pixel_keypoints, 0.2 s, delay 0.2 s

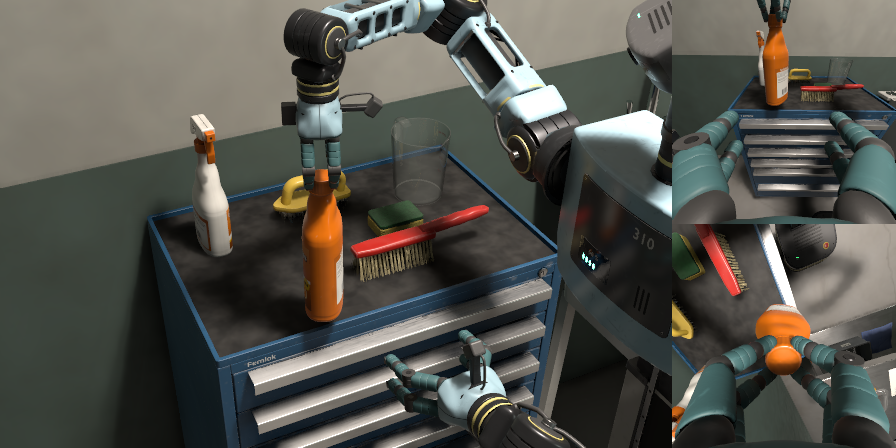R -23 -71 1277, 2 83 56, 7 56 -83, 13, tips 19 -15 129, 19 15 129, -19 14 130, -19 -15 129. L 127 183 1134, -40 -33 86, 91 -25 33, 95, tips 19 55 131, 19 -55 131, -19 -55 131, -19 55 131. Camera 962, -1 -82 -57

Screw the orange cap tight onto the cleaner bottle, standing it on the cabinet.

R467327547470425541468435550t498519491i502467480m502470482r502532481 L642773499632685500555724498t500500500i500500500m500500500r500500500
